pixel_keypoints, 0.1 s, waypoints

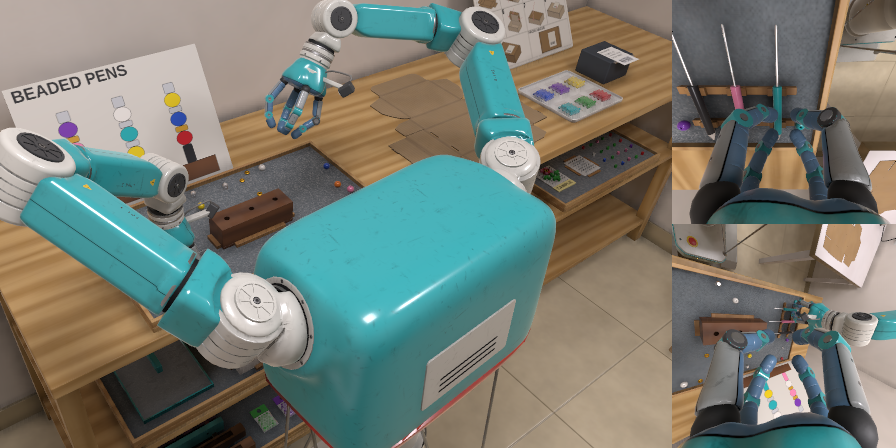R -94 -177 1194, -43 90 10, -87 -38 -32, 31, tips 0 -23 123, 22 0 123, 0 22 123, -22 0 123. L -296 88 1204, -4 76 65, 99 12 -7, 24, tips 0 19 123, 18 0 123, 0 -18 123, -18 0 123. Base. Camera 930, 6 -76 -65

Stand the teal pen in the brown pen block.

R474263499461363501433344499t500500500i500500500m500500500r500500500 L332506519352580517327576518t500500501i500500500m500499500r500500500 B500500500
